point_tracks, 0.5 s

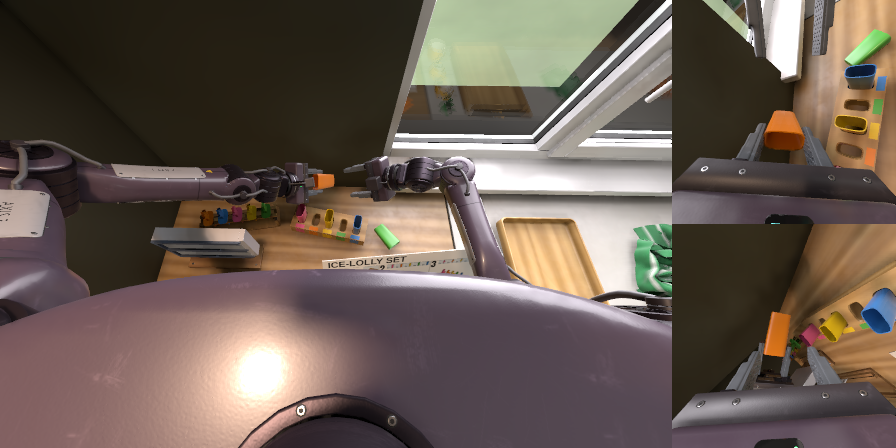R 47 -123 722, -75 -2 66, 28 89 35, 65. L -57 -132 762, 55 -19 81, 0 97 23, 49. Base. Head 0 66. Camera 848, 0 -40 -92
0: (387.3, 177.5, 0.644)
1: (347.3, 167.6, 0.708)
2: (354.5, 194.9, 0.737)
10: (289.9, 182.8, 0.665)
11: (317.0, 191.8, 0.770)
12: (316.7, 169.4, 0.754)
base: (0.000, 0.000, 0.000)
head: (0.001, 1.153)

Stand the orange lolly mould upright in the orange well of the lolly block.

0: (407.6, 182.4, 0.629)
1: (361.9, 181.3, 0.689)
2: (376.2, 202.9, 0.729)
10: (300.1, 188.6, 0.665)
11: (314.6, 202.9, 0.781)
12: (316.7, 184.4, 0.779)
